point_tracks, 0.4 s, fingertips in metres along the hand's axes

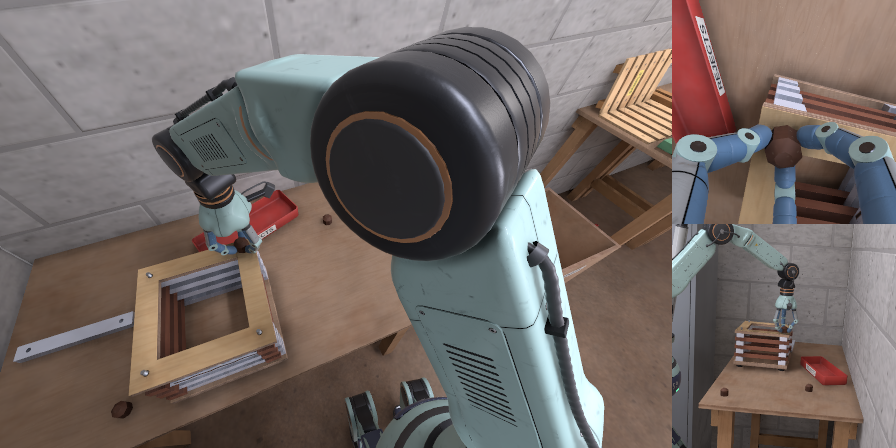R -204 43 587, -1 60 80, 7 80 -60, 23, tips 0 -20 146, 17 11 145, -16 10 146. Base. Head -13 53. Camera 681, 0 -61 -80
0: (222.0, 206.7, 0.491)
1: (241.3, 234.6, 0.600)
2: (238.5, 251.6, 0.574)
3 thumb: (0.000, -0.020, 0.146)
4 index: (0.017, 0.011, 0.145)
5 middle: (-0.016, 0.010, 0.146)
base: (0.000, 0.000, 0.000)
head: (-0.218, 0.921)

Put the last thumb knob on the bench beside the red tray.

0: (221.4, 205.4, 0.488)
1: (239.9, 236.5, 0.593)
2: (238.9, 247.7, 0.576)
3 thumb: (0.000, -0.014, 0.144)
4 index: (0.011, 0.005, 0.142)
5 middle: (-0.009, 0.005, 0.143)
